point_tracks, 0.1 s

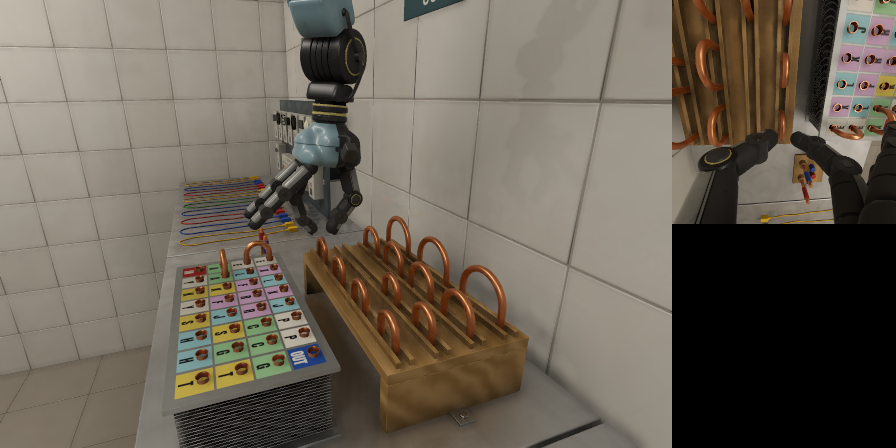R -25 -3 690, -8 96 29, -94 3 -34, 16, tips 0 -20 176, 30 125 157, 0 19 178, -30 125 157. Camera 382, -2 -95 -32
0: (325.7, 154.4, 0.656)
1: (330.5, 220.9, 0.696)
2: (311.7, 221.4, 0.684)
3: (0.000, -0.020, 0.176)
4: (0.030, 0.125, 0.157)
5: (0.000, 0.019, 0.178)
6: (-0.030, 0.125, 0.157)

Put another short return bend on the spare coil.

0: (325.8, 158.0, 0.658)
1: (330.7, 224.0, 0.699)
2: (311.8, 224.6, 0.686)
